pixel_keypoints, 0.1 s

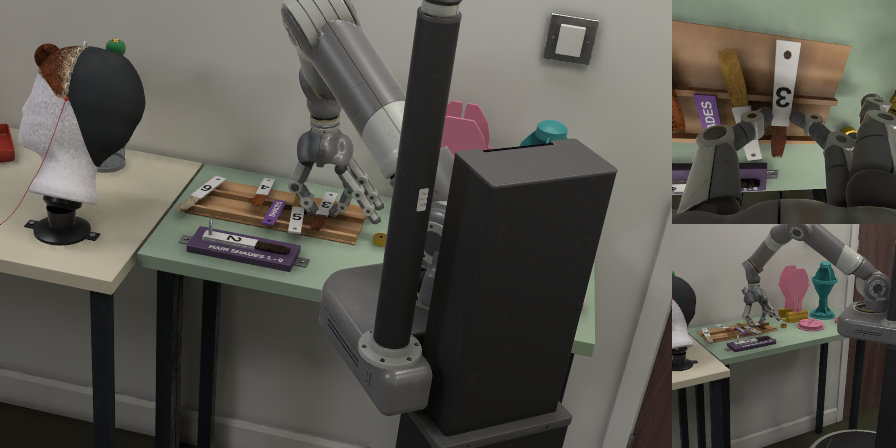R -22 -35 2137, 0 88 48, 99 7 -13, 21, tips 0 -27 176, 30 107 171, 0 17 178, -30 107 171. Base. Camera 1059, 9 -87 -49

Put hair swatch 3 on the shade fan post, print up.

R488381494483460494495461495t500507498i500499500m500489496r500499500 B500500500
